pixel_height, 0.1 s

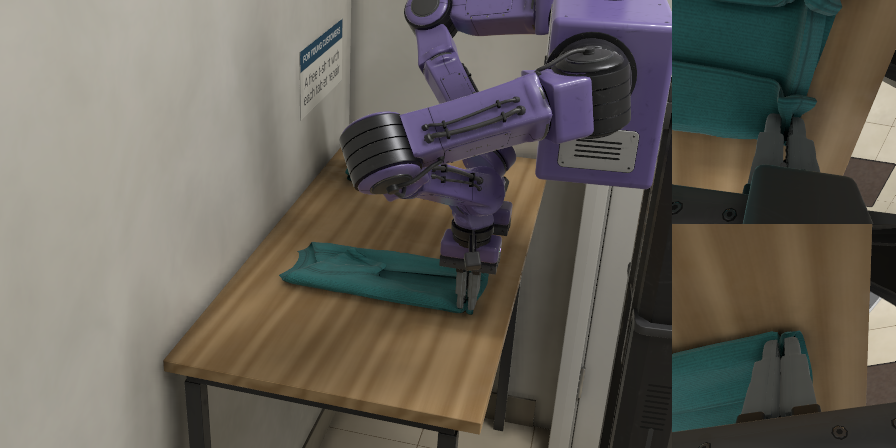R 272 818 1481, -1 100 -5, 96 0 -29, 5. L 234 818 1355, 2 100 5, 95 0 -30, 8. Base. Camera 842, 0 45 90, 100 -1 0

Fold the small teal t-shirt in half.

R477254041500501499495 L464289042499500499501 B500500500
